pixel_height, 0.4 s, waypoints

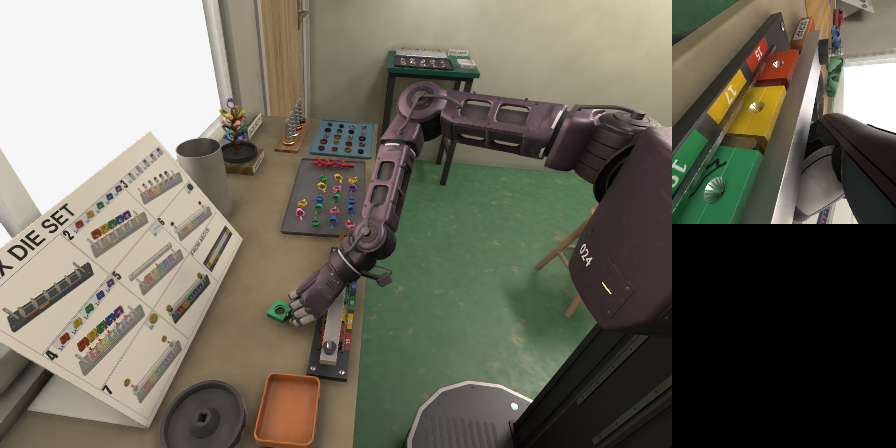R -51 554 420, -57 78 26, -41 0 -91, 23, tips 13 15 105, 13 64 105, 5 37 62, -8 34 56, -18 33 50. Camera 568, 2 63 78, 100 -3 0

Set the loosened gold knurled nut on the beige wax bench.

R299311010496500491493t500506500i500495500m500500499r500500500l500500500
